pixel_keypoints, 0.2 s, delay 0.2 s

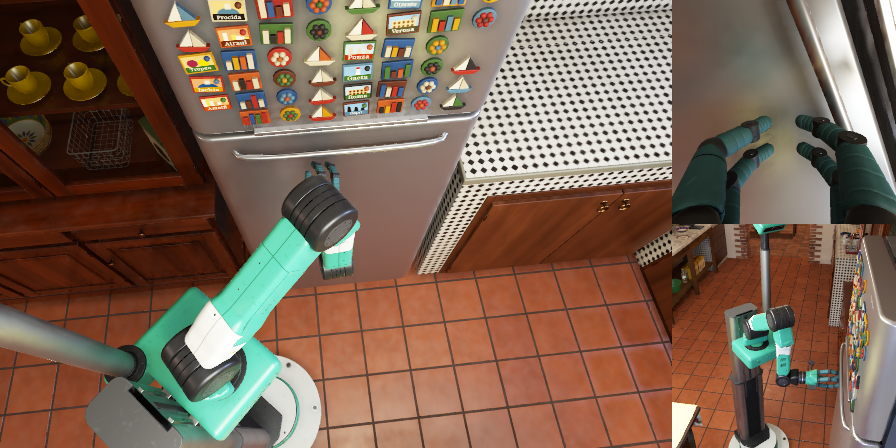R -46 -134 1132, -18 -89 42, 41 -46 -79, 26, tips 18 -21 146, 18 21 147, -18 23 148, -18 -20 147. Camera 2117, 0 -43 -90

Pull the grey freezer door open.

R489486416479428425485409414i500500499m500499499r500499500
